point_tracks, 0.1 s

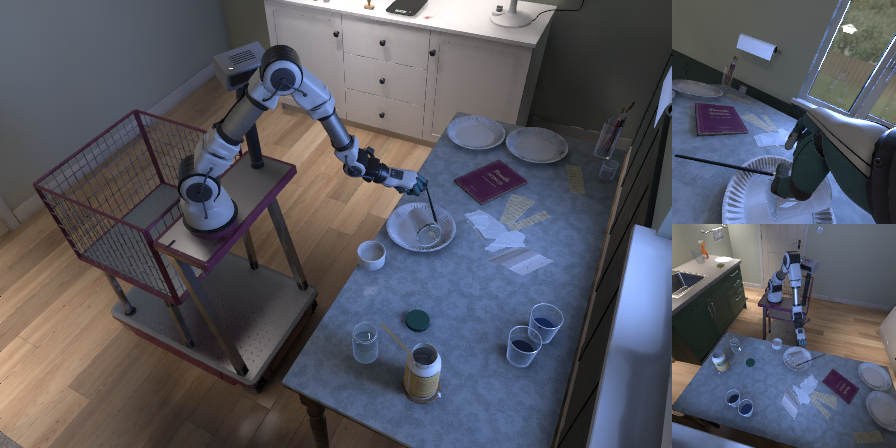R 256 -104 1690, 46 51 73, 87 -8 -49, 13, tips 17 27 106, 18 67 108, 6 43 75, -10 40 66. Camera 2028, -6 -70 -71
0: (400.4, 169.3, 1.603)
1: (409.2, 191.4, 1.698)
2: (418.7, 190.3, 1.682)
3: (0.017, 0.027, 0.106)
4: (0.018, 0.067, 0.108)
5: (0.006, 0.043, 0.075)
6: (-0.010, 0.040, 0.066)

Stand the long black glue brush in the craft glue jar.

0: (404.2, 163.5, 1.643)
1: (409.8, 185.9, 1.741)
2: (419.3, 184.0, 1.730)
4: (0.017, 0.066, 0.107)
